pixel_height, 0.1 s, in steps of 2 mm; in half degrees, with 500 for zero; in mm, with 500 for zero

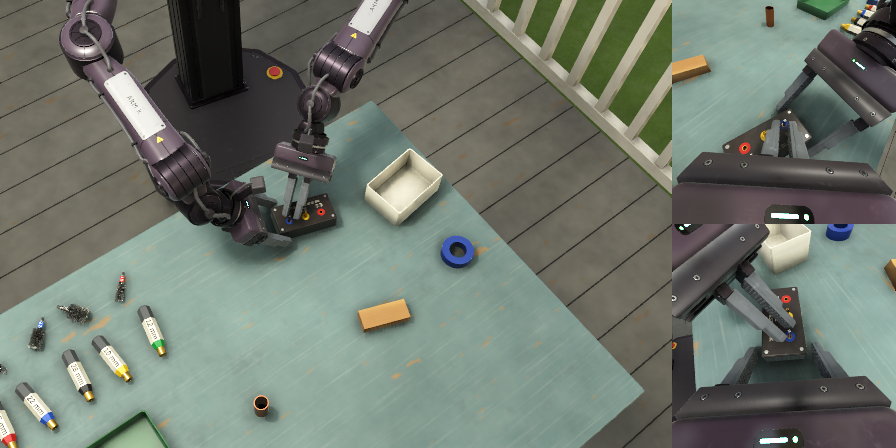R -23 1328 743, 64 73 24, 34 0 -94, 78. L 6 1305 756, -20 67 -71, -96 1 28, 12. Camera 2116, 6 87 49, 100 -7 0

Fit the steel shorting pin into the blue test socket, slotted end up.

R274220397 L292206410500500500506
